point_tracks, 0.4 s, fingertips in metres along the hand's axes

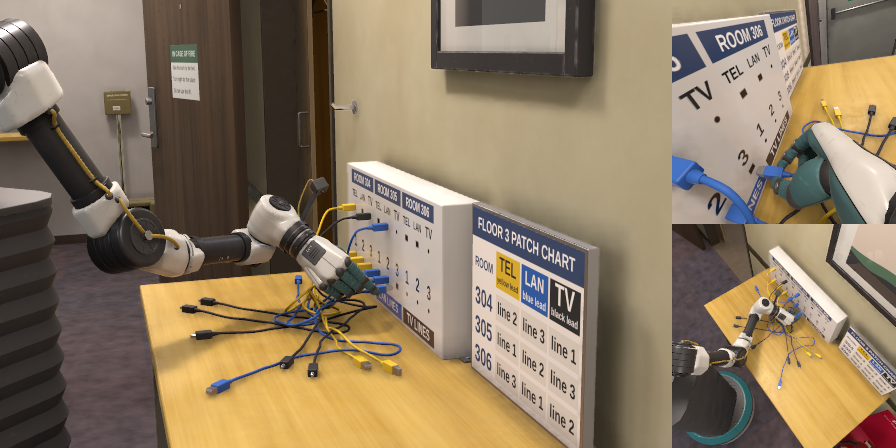R 63 114 1649, 75 59 31, 24 20 -95, 3, tips 15 34 124, 16 59 125, 7 45 62, -10 43 56, -22 41 51. Base. Camera 496, -2 -98 -19
0: (319.5, 247.8, 1.612)
1: (368.3, 285.3, 1.660)
2: (371.8, 288.7, 1.638)
3 thumb: (0.015, 0.034, 0.124)
4 index: (0.016, 0.059, 0.125)
5 middle: (0.007, 0.045, 0.062)
6 ring: (-0.010, 0.043, 0.056)
7 little: (-0.022, 0.041, 0.051)
base: (0.000, 0.000, 0.000)

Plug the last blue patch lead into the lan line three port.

0: (321.0, 246.2, 1.618)
1: (370.5, 284.4, 1.661)
2: (373.1, 287.3, 1.642)
3 thumb: (0.016, 0.047, 0.120)
4 index: (0.018, 0.046, 0.121)
7 little: (-0.021, 0.041, 0.051)
